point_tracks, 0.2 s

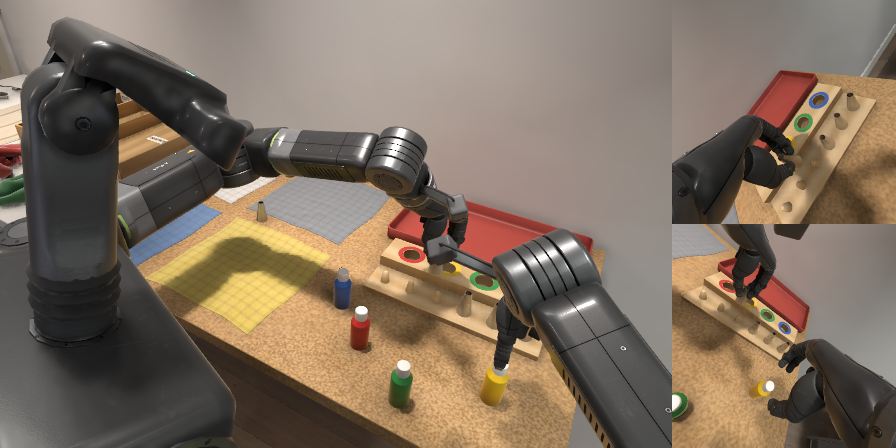R 224 154 606, -3 82 57, 54 -46 70, 49, tips 15 15 125, 24 79 125, 6 79 125, -10 40 66, -21 39 60. L 171 51 781, -3 82 56, -83 30 -48, 8, tips 15 -34 124, 24 -57 125, 6 -58 126, -10 -43 56, -22 -42 51. Base. Camera 1380, 3 -83 -56
0: (532.4, 271.2, 0.538)
1: (499.7, 359.9, 0.581)
2: (514.9, 325.5, 0.630)
3: (0.015, 0.015, 0.125)
4: (0.024, 0.079, 0.125)
5: (0.006, 0.079, 0.125)
6: (-0.010, 0.040, 0.066)
7: (-0.021, 0.039, 0.060)
10: (449.1, 191.8, 0.713)
11: (431.2, 256.4, 0.774)
12: (443.3, 250.9, 0.787)
13: (0.015, -0.034, 0.124)
14: (0.024, -0.057, 0.125)
15: (0.006, -0.058, 0.126)
16: (-0.010, -0.043, 0.056)
17: (-0.022, -0.042, 0.051)
base: (0.000, 0.000, 0.000)

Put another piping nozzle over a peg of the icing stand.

0: (532.0, 271.3, 0.538)
1: (499.3, 360.0, 0.581)
2: (514.6, 325.6, 0.630)
3: (0.015, 0.014, 0.125)
6: (-0.010, 0.041, 0.066)
10: (454.6, 205.3, 0.710)
11: (437.7, 268.2, 0.773)
12: (446.5, 264.2, 0.782)
13: (0.015, -0.046, 0.120)
14: (0.023, -0.052, 0.124)
15: (0.006, -0.051, 0.123)
17: (-0.021, -0.041, 0.051)
